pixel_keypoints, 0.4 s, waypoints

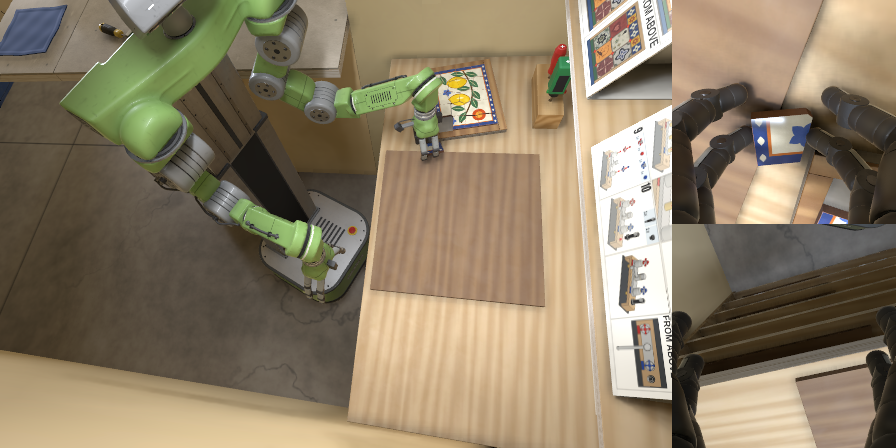R -27 133 1139, 18 38 91, 37 -88 30, 126, tips 18 -74 147, 18 74 147, -18 74 147, -18 -74 147. L 284 -241 1311, 20 49 84, -14 -84 53, 52, tips 18 34 147, 18 -34 147, -18 -31 149, -18 26 148. Base. Camera 2050, -18 -38 -91

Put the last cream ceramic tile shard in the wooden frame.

R480551500479608500499535500 L587344496585369498592398494t500500500i500500500m500505499r500495499 B500500500
